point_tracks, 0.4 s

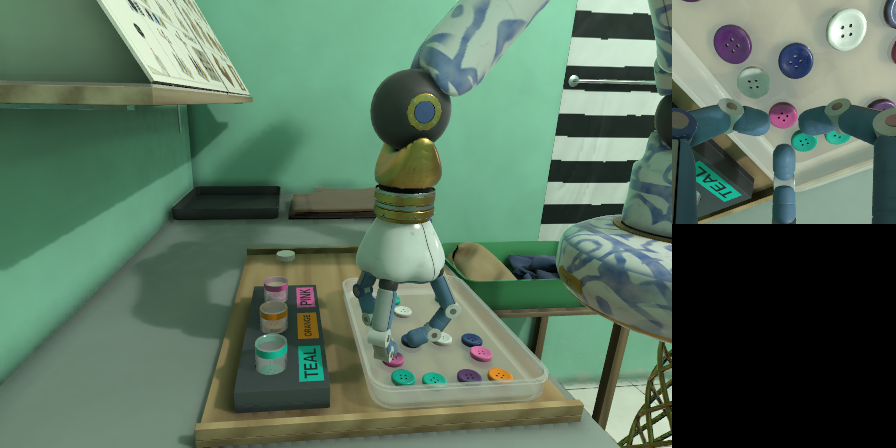R 65 134 460, -2 96 29, 58 24 -78, 25, tips 0 -20 133, 18 10 133, -18 10 133. Base. Camera 1092, 2 -96 -28
0: (400.4, 241.9, 0.426)
1: (380.4, 334.6, 0.478)
2: (408.0, 353.5, 0.443)
3: (0.000, -0.020, 0.133)
4: (0.018, 0.010, 0.133)
5: (-0.018, 0.010, 0.133)
base: (0.000, 0.000, 0.000)

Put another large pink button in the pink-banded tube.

0: (398.6, 261.4, 0.432)
1: (378.5, 350.9, 0.483)
2: (406.2, 370.9, 0.448)
3: (0.000, -0.020, 0.132)
